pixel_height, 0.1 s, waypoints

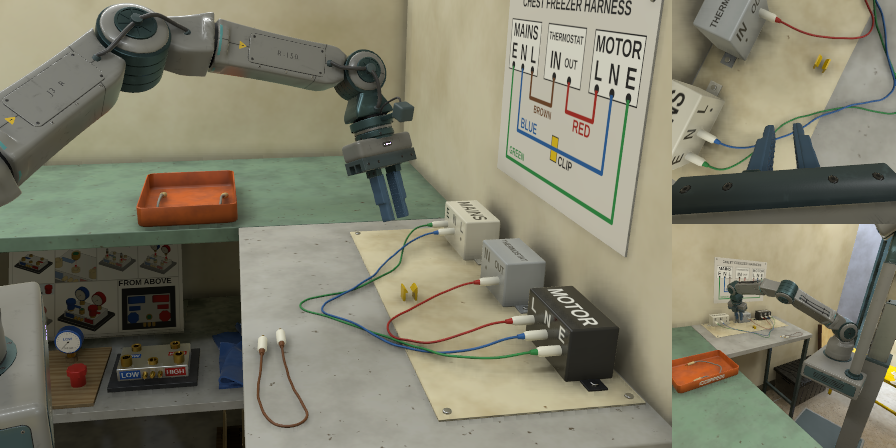R 93 348 1068, 25 92 -29, -78 1 -63, 20. Camera 444, 0 33 95, 100 0 0

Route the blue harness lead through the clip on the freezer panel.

R392213097502511502500
